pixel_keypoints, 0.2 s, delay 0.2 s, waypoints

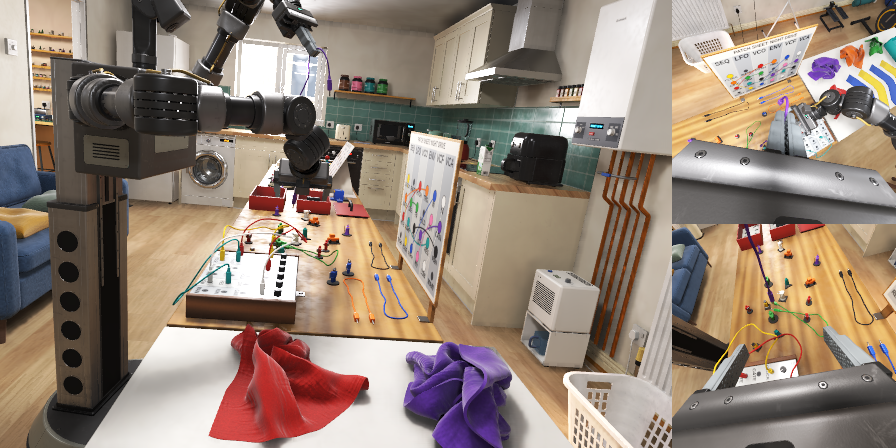R -85 -75 1128, -12 41 91, 99 8 10, 104. L -56 -426 1121, 47 86 -18, -56 14 -82, 2. Base. Camera 1215, 10 -97 -23

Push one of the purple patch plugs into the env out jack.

R469416499440450499490457500 L456180480479234477482235472 B500500499
